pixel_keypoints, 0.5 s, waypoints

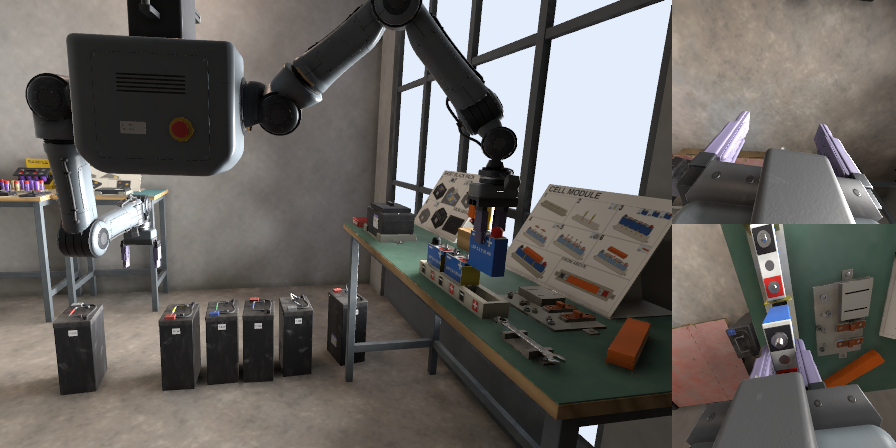R 343 31 907, -4 98 18, 98 0 20, 32. L -682 139 1415, -4 98 19, 100 2 7, 94. Base. Camera 1175, 3 -98 -19

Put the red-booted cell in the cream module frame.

R654473511644551515651551507 L305508500 B500500500
